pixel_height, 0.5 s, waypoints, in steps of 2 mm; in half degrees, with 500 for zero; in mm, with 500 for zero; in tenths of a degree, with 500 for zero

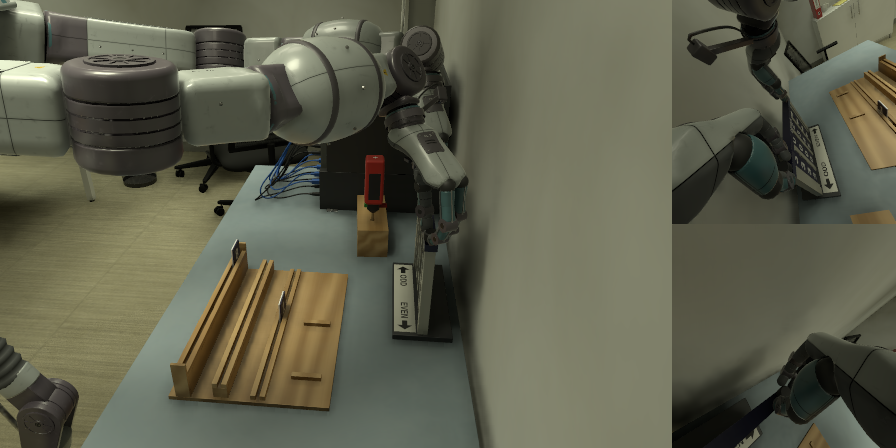R 163 422 778, 0 100 0, 44 0 -90, 20, tips 22 38 153, 30 77 154, 6 79 155. L 177 424 995, 0 100 1, -20 -1 98, 20, tips 24 -38 154, 30 -78 154, 6 -78 154. Base. Camera 1433, 0 47 88, 100 0 0

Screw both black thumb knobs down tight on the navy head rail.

R431226506499419500508t500495500i500505500m500504500 L423176505500420499507t499503500i500496500m500497500 B500500500
